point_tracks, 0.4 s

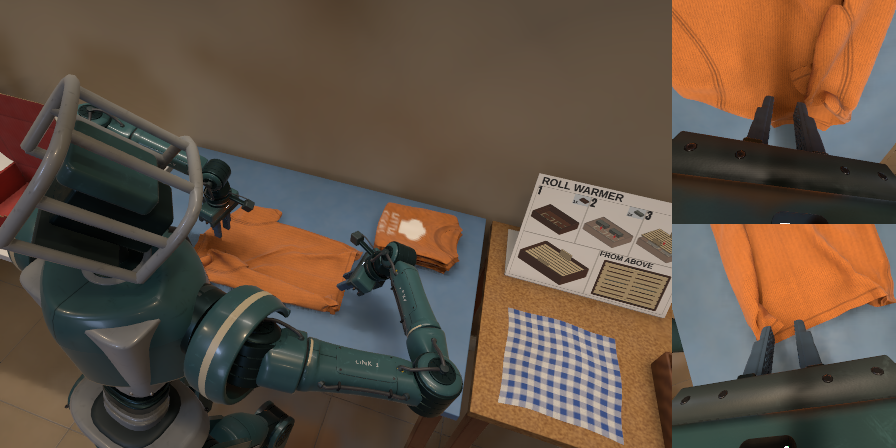R 24 147 1133, -55 35 76, 46 -63 63, 25. L -318 15 1237, -11 65 75, -49 62 -61, 25. Base. Camera 1808, 4 -68 -73
0: (373.2, 267.6, 1.043)
1: (340.2, 286.8, 1.119)
2: (348.2, 274.2, 1.148)
10: (217.6, 198.7, 1.147)
11: (216.0, 233.5, 1.223)
12: (226.6, 223.3, 1.251)
base: (0.000, 0.000, 0.000)

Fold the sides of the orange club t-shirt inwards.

0: (368.3, 239.7, 1.083)
1: (343.7, 267.7, 1.158)
2: (350.9, 255.0, 1.190)
10: (228.4, 183.0, 1.185)
11: (226.4, 219.6, 1.256)
12: (237.4, 208.1, 1.290)
